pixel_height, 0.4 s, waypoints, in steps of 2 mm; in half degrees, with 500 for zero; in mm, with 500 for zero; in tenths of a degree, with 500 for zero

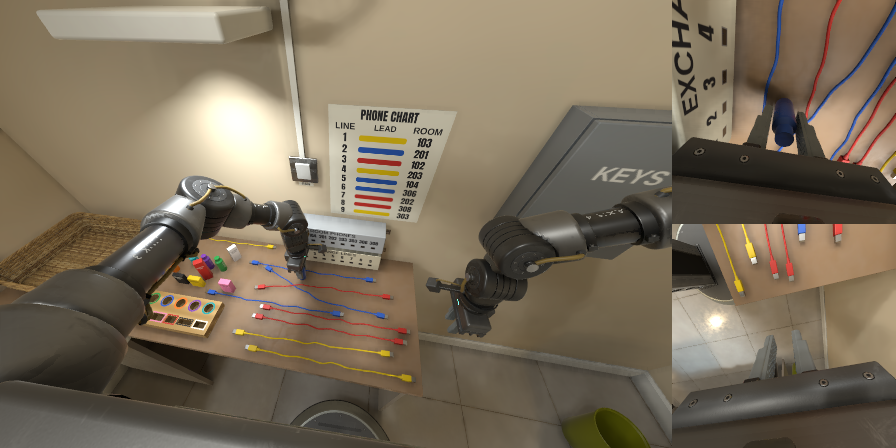R 290 573 215, 0 100 0, 16 0 99, 22. L -130 730 462, 0 100 0, -16 0 -99, 31. Base. Camera 1571, 0 72 70, 100 0 0

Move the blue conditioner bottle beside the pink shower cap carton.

R451322499500500500500 L301271421500499500496 B500500500
